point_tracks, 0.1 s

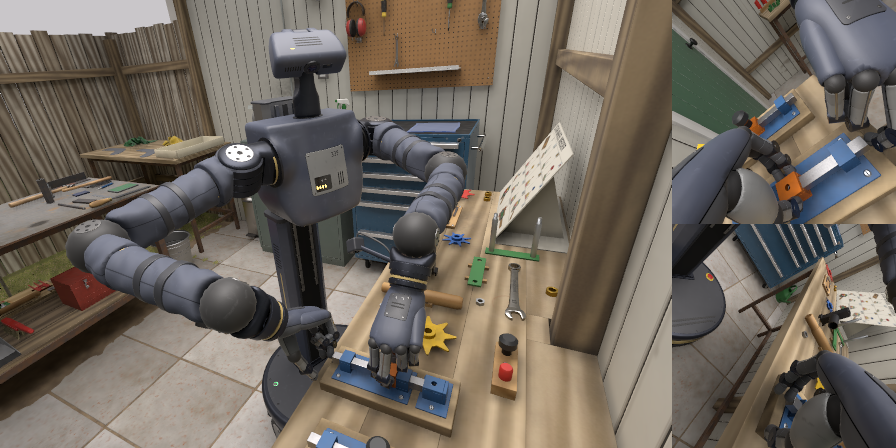R -29 239 601, 42 88 24, 44 -42 79, 33, tips 15 23 125, 24 71 125, 7 71 125, -10 40 66, -21 39 59. L 85 234 561, 8 90 42, 45 -41 79, 21, tips 16 -27 124, 24 -63 126, 7 -62 126, -10 -43 56, -22 -42 51. Base. Camera 508, -8 -90 -42
0: (287.3, 303.6, 0.572)
1: (310.6, 372.2, 0.580)
2: (325.3, 349.5, 0.622)
3: (0.015, 0.023, 0.125)
4: (0.024, 0.071, 0.125)
5: (0.007, 0.071, 0.125)
6: (-0.010, 0.040, 0.066)
7: (-0.021, 0.039, 0.059)
10: (385.5, 308.2, 0.511)
11: (391.2, 358.3, 0.578)
12: (382.9, 377.0, 0.545)
13: (0.016, -0.027, 0.124)
14: (0.024, -0.063, 0.126)
15: (0.007, -0.062, 0.126)
16: (-0.010, -0.043, 0.056)
17: (-0.022, -0.042, 0.051)
base: (0.000, 0.000, 0.000)

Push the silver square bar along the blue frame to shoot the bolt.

0: (287.8, 303.5, 0.573)
1: (306.6, 378.7, 0.569)
2: (329.5, 343.9, 0.634)
3: (0.015, 0.010, 0.125)
4: (0.024, 0.083, 0.125)
5: (0.006, 0.092, 0.124)
6: (-0.010, 0.041, 0.066)
10: (385.6, 308.7, 0.511)
11: (391.5, 358.1, 0.578)
12: (382.5, 377.8, 0.545)
13: (0.016, -0.025, 0.124)
14: (0.023, -0.065, 0.126)
15: (0.007, -0.064, 0.126)
